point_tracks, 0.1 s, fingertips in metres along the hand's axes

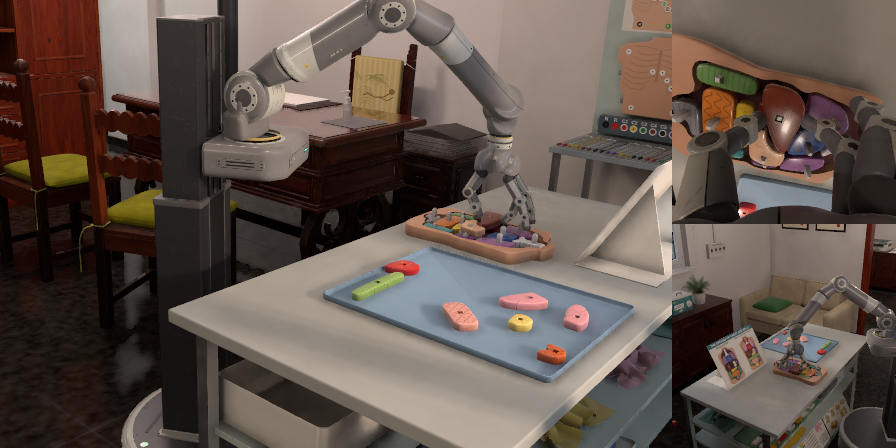R 399 -26 1949, -4 95 31, 90 17 -41, 45, tips 0 -36 176, 30 94 176, 0 33 178, -30 95 176. Base. Camera 1450, 4 -95 -31
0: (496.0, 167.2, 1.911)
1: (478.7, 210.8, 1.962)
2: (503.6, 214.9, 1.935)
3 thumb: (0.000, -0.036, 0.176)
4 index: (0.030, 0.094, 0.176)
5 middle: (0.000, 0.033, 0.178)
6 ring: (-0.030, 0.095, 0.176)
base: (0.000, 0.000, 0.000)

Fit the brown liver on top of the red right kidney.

0: (495.8, 169.2, 1.912)
1: (481.3, 213.2, 1.959)
2: (500.6, 216.5, 1.939)
3 thumb: (0.000, -0.023, 0.172)
5 middle: (0.000, 0.012, 0.172)
